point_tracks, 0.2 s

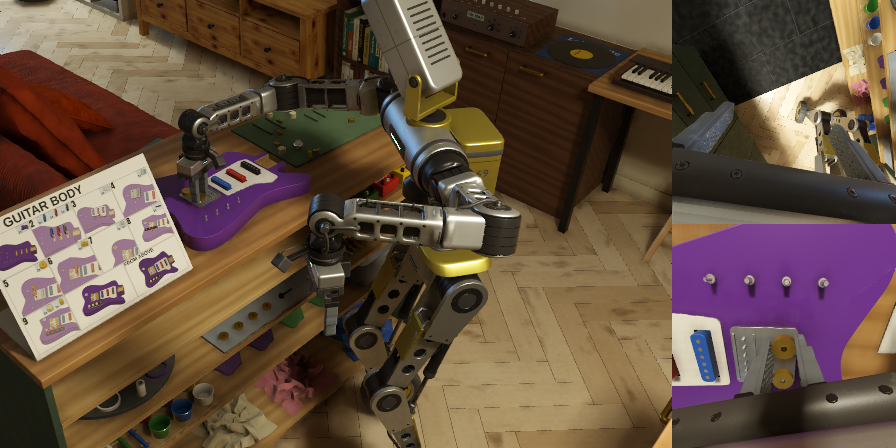R -355 -77 1974, -4 81 59, -44 52 -74, 25. L -25 153 1407, -4 81 59, -23 -58 78, 110. Base. Camera 1189, 4 -81 -59
0: (195.6, 154.0, 1.904)
1: (203.5, 189.4, 1.991)
2: (193.7, 197.8, 1.958)
10: (323.7, 255.1, 1.337)
11: (314.3, 283.1, 1.458)
12: (329.3, 329.8, 1.356)
base: (0.000, 0.000, 0.000)

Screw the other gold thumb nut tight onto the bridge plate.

0: (195.8, 155.7, 1.907)
1: (200.9, 193.3, 1.985)
2: (196.5, 197.1, 1.970)
10: (323.9, 255.0, 1.336)
11: (314.4, 283.0, 1.458)
12: (329.5, 329.7, 1.356)
